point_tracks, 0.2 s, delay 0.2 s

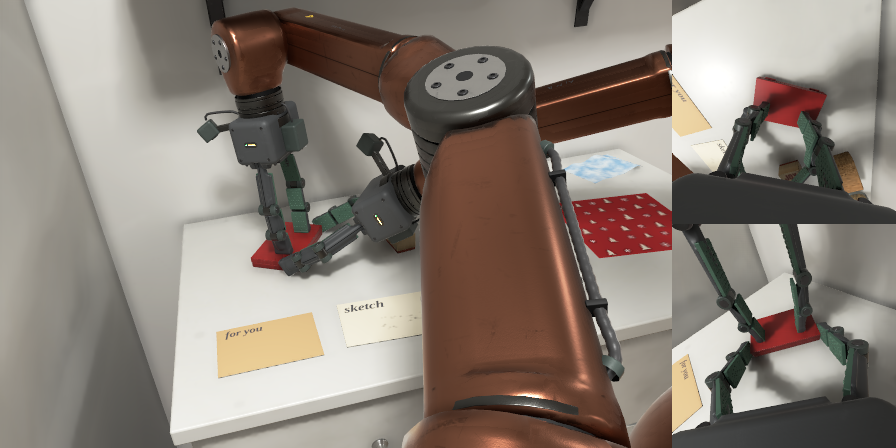R -43 28 793, -75 37 55, 35 -48 80, 110. L -66 9 789, 17 88 45, 35 -48 81, 57. Camera 1282, -8 -87 -48
0: (369.2, 211.1, 0.727)
1: (287.6, 265.8, 0.741)
2: (322.2, 221.1, 0.845)
10: (271.9, 153.6, 0.735)
11: (300.6, 217.2, 0.819)
12: (279.0, 242.6, 0.758)

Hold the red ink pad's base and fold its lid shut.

0: (369.3, 210.6, 0.728)
1: (285.6, 268.8, 0.735)
2: (323.8, 218.6, 0.852)
10: (271.8, 157.7, 0.740)
11: (301.2, 220.9, 0.822)
12: (280.6, 245.5, 0.763)
